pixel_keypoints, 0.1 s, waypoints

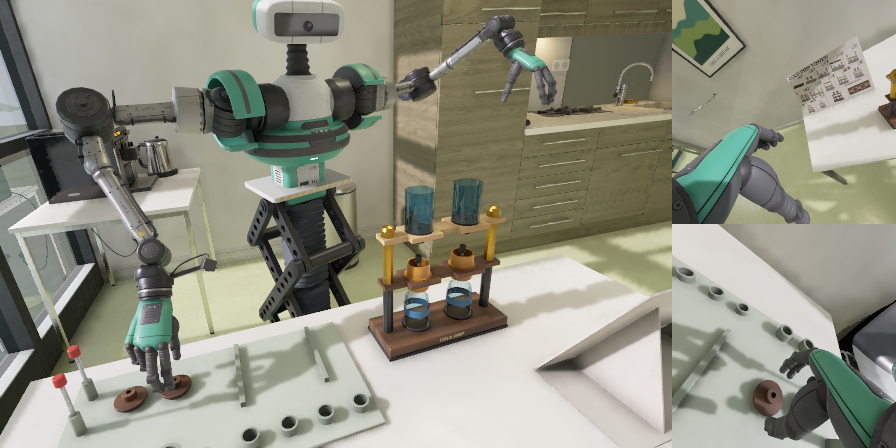R -314 276 712, 5 92 39, 14 38 -92, 65, tips 15 7 124, 24 87 126, 7 86 126, -10 40 66, -21 39 59. L 525 -348 1042, 5 92 38, -61 -28 74, 96, tips 15 12 123, 21 -106 124, 4 -106 125, -13 -107 122, -28 -104 102. Base. Camera 1309, -5 -92 -38

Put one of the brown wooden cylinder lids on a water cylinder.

R322641504340702487332735522t500514500i500487500m500486500r500500500l499501499 L692243500666312499707314500 B500500500
